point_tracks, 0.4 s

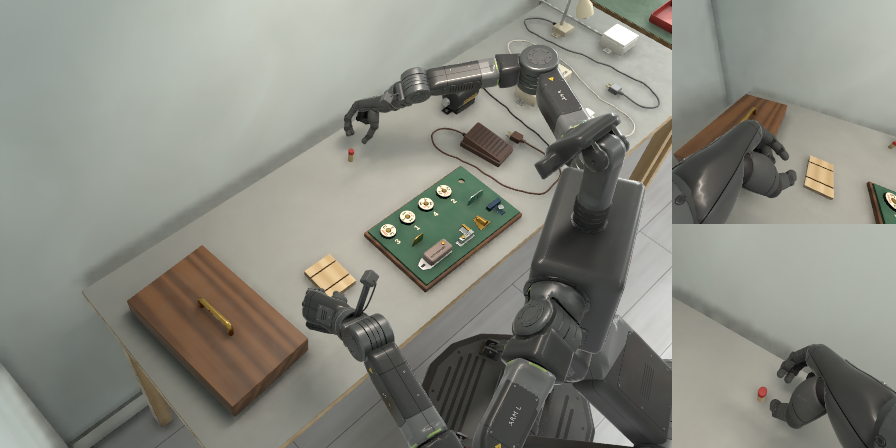R 59 -240 1860, -27 80 54, -78 -51 36, 32, tips 15 23 124, 23 70 125, 6 70 125, -10 40 66, -22 39 60. L -16 145 1429, 13 -12 98, 98 18 -10, 7, tips 15 -31 125, 15 -63 125, 6 -44 74, -10 -41 66, -22 -40 59. Base. Camera 1406, 3 -61 -80
0: (369.7, 94.3, 1.795)
1: (364.5, 138.6, 1.851)
2: (349.1, 129.8, 1.869)
3: (0.015, 0.023, 0.124)
4: (0.023, 0.070, 0.125)
5: (0.006, 0.070, 0.125)
6: (-0.010, 0.040, 0.066)
7: (-0.022, 0.039, 0.060)
10: (318.7, 306.8, 1.311)
11: (333.7, 294.0, 1.427)
12: (321.0, 291.5, 1.430)
13: (0.015, -0.031, 0.125)
14: (0.015, -0.063, 0.125)
15: (0.006, -0.044, 0.074)
16: (-0.010, -0.041, 0.066)
17: (-0.022, -0.040, 0.059)
base: (0.000, 0.000, 0.000)

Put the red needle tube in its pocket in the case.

0: (368.4, 101.0, 1.797)
1: (361.8, 144.6, 1.854)
2: (346.6, 135.1, 1.872)
4: (0.023, 0.071, 0.125)
5: (0.006, 0.071, 0.125)
7: (-0.021, 0.039, 0.060)
10: (318.7, 306.8, 1.311)
11: (333.6, 294.0, 1.428)
12: (321.0, 291.5, 1.430)
13: (0.015, -0.032, 0.125)
16: (-0.010, -0.040, 0.065)
17: (-0.021, -0.040, 0.059)
